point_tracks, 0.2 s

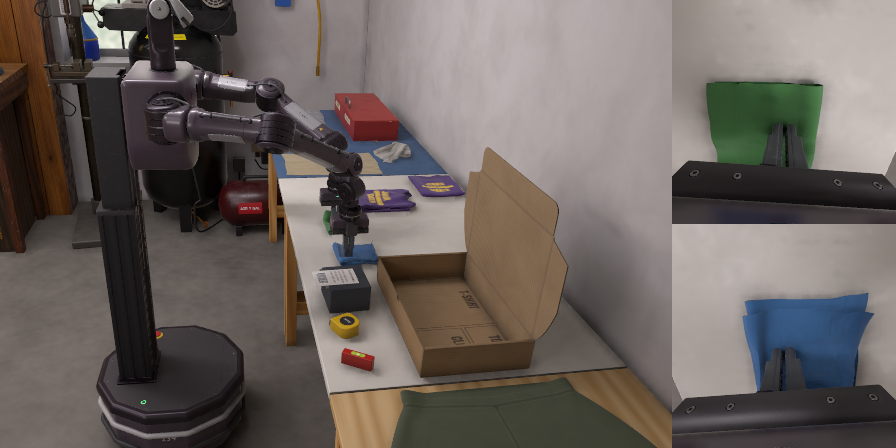R 37 86 1866, -4 90 44, 98 -4 18, 4. L 0 -4 2051, -4 90 43, -99 4 -16, 4. Base. Camera 902, 4 -90 -43
0: (348.8, 215.9, 1.813)
1: (343.1, 251.2, 1.864)
2: (350.7, 250.8, 1.868)
10: (336.2, 189.0, 1.999)
11: (331.4, 221.8, 2.049)
12: (338.3, 221.5, 2.053)
base: (0.000, 0.000, 0.000)

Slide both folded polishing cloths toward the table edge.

0: (345.8, 216.4, 1.812)
1: (339.6, 251.8, 1.862)
2: (348.2, 251.3, 1.867)
10: (333.2, 189.5, 1.997)
11: (328.0, 222.3, 2.047)
12: (335.8, 222.0, 2.052)
